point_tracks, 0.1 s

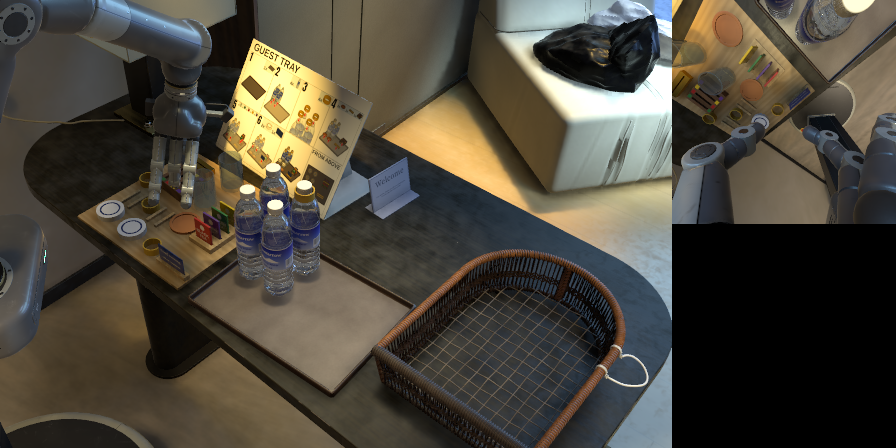R -322 -115 1519, -17 75 64, 3 65 -76, 51, tips 0 -38 176, 30 121 161, 0 36 178, -30 123 159. Base. Camera 1934, 2 -75 -66
0: (178.7, 116.9, 1.442)
1: (179.0, 156.5, 1.546)
2: (174.6, 177.1, 1.492)
3: (0.000, -0.038, 0.176)
4: (0.030, 0.121, 0.161)
5: (0.000, 0.036, 0.178)
6: (-0.030, 0.123, 0.159)
base: (0.000, 0.000, 0.000)

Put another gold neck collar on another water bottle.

0: (158.9, 131.7, 1.469)
1: (160.3, 168.6, 1.574)
2: (151.1, 189.0, 1.521)
4: (0.030, 0.125, 0.156)
5: (0.000, 0.035, 0.178)
6: (-0.030, 0.125, 0.157)
